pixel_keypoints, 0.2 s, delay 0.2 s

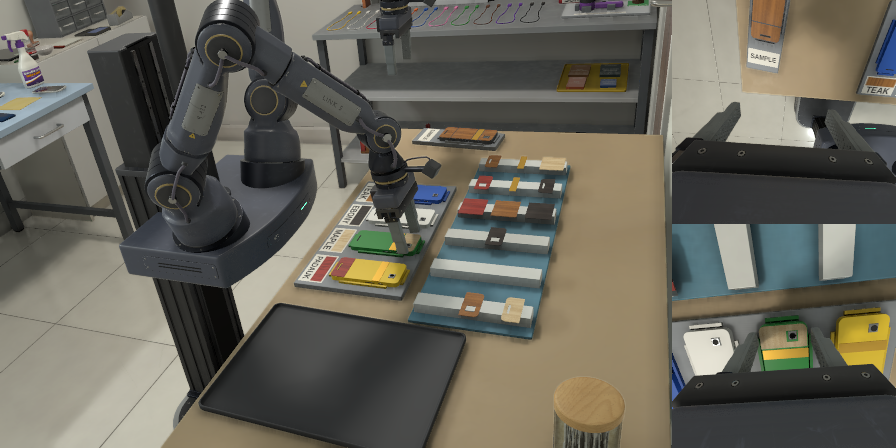R 140 25 1278, 29 86 43, -39 51 -77, 67. L 156 -398 1610, 14 86 50, -38 51 -77, 110. Base. Camera 712, -14 -86 -50

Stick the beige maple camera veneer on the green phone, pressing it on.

R565431491578496498565531497 L558183500 B500500500
